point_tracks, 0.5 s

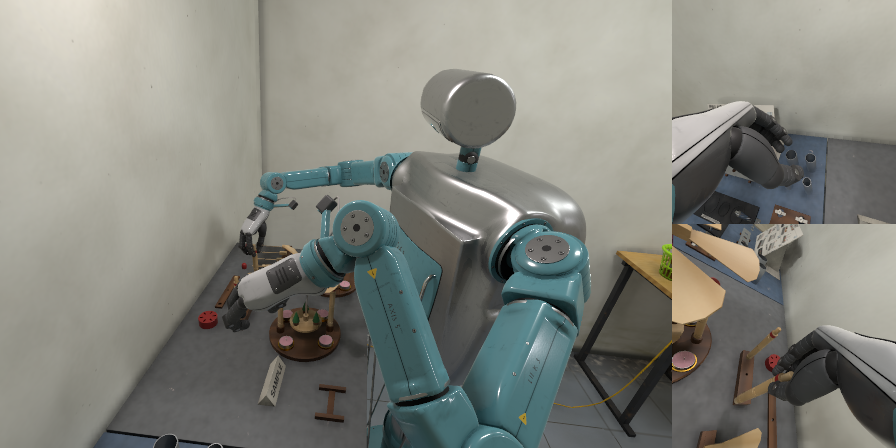R -255 85 1092, -5 89 46, -57 35 -74, 8, tips 15 34 124, 22 57 125, 3 57 126. L -117 131 522, -31 60 74, 85 -18 50, 31, tips 15 -23 125, 22 -69 125, 4 -70 125. Base. Camera 784, 7 -89 -44
0: (251.8, 215.7, 1.038)
1: (257.3, 248.2, 1.103)
2: (250.6, 251.8, 1.082)
3: (0.015, 0.034, 0.124)
4: (0.022, 0.057, 0.125)
5: (0.003, 0.057, 0.126)
10: (270.8, 271.0, 0.433)
11: (273.0, 305.3, 0.535)
12: (240.1, 315.9, 0.509)
13: (0.015, -0.023, 0.125)
14: (0.022, -0.069, 0.125)
15: (0.004, -0.070, 0.125)
base: (0.000, 0.000, 0.000)

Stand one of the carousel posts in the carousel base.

0: (283.7, 206.4, 1.066)
1: (287.7, 238.9, 1.129)
2: (283.5, 241.4, 1.114)
3: (0.015, 0.041, 0.122)
4: (0.021, 0.054, 0.124)
5: (0.004, 0.054, 0.124)
10: (271.3, 270.5, 0.433)
11: (273.4, 305.0, 0.535)
12: (240.3, 315.6, 0.509)
14: (0.022, -0.070, 0.125)
